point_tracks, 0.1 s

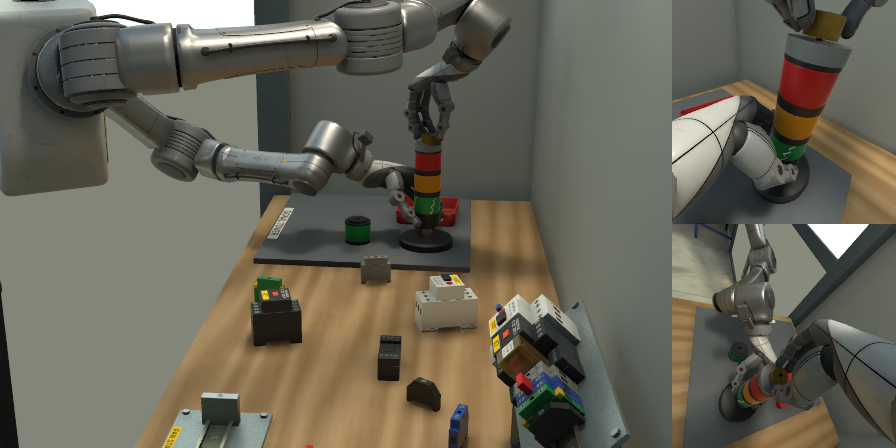R 173 -170 1838, 2 95 32, -70 -22 68, 27, tips 15 29 134, 25 72 135, 6 72 135, -11 67 131. L 172 -13 1889, 50 83 -24, -70 23 -67, 41, tips 14 -23 134, 25 -79 135, 7 -81 135, -11 -74 131. Base. Camera 656, -1 -95 -32
0: (429.2, 66.9, 1.801)
1: (437.9, 133.4, 1.823)
2: (418.8, 129.6, 1.854)
3: (0.015, 0.029, 0.134)
4: (0.025, 0.072, 0.135)
5: (0.006, 0.072, 0.135)
6: (-0.011, 0.067, 0.131)
10: (392.7, 164.5, 1.918)
11: (414.7, 219.7, 1.869)
12: (435.2, 212.5, 1.909)
13: (0.014, -0.023, 0.134)
14: (0.025, -0.079, 0.135)
15: (0.007, -0.081, 0.135)
16: (-0.011, -0.074, 0.131)
base: (0.000, 0.000, 0.000)

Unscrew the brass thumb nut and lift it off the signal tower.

0: (430.4, 67.2, 1.797)
1: (435.2, 135.1, 1.812)
2: (422.7, 128.7, 1.860)
3: (0.014, 0.026, 0.134)
4: (0.025, 0.076, 0.135)
5: (0.006, 0.076, 0.135)
6: (-0.011, 0.076, 0.131)
10: (392.7, 167.6, 1.918)
11: (417.1, 222.1, 1.875)
12: (432.6, 216.6, 1.906)
13: (0.020, -0.062, 0.121)
14: (0.022, -0.052, 0.127)
15: (0.007, -0.066, 0.131)
